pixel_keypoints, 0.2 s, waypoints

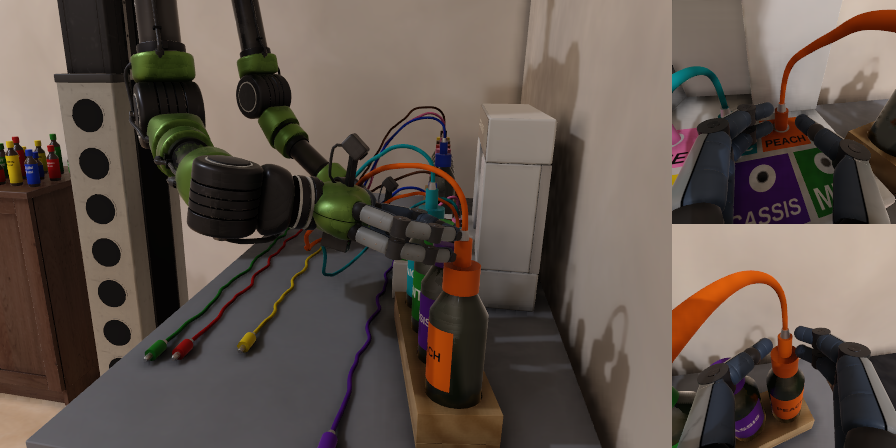R 114 15 542, 92 26 -30, -35 21 -91, 24, tips 0 -21 146, 12 20 147, -12 20 146. L 192 22 951, 88 25 -41, -47 29 -83, 23, tips 0 21 146, 12 -19 146, -12 -19 146. Base. Camera 396, 0 -96 -29

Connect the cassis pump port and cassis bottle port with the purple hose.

R481454511586499509578512518t500500499i500499500m500500500 L532478511585512514592503509t500499500i500499500m500499500 B500500500
